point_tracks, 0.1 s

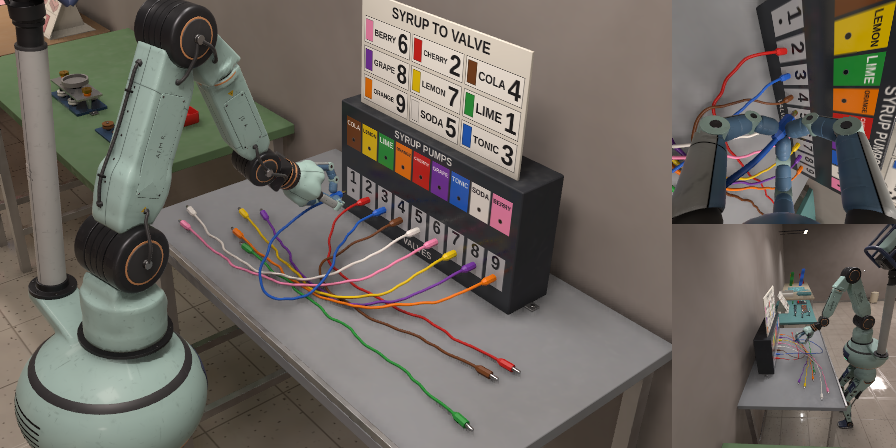R -3 -60 1865, 59 23 77, 78 -40 -48, 11, tips 0 -16 133, 9 5 131, -13 7 132. Base. Camera 1101, 0 -85 -52
0: (298.1, 179.5, 1.772)
1: (327.7, 197.8, 1.872)
2: (339.1, 191.7, 1.857)
3: (0.000, -0.016, 0.133)
4: (0.009, 0.005, 0.131)
5: (-0.013, 0.007, 0.132)
base: (0.000, 0.000, 0.000)

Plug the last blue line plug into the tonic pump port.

0: (315.4, 177.3, 1.756)
1: (349.6, 197.2, 1.846)
2: (356.9, 193.4, 1.836)
3: (0.000, -0.006, 0.125)
4: (0.008, 0.004, 0.131)
5: (-0.002, -0.004, 0.121)
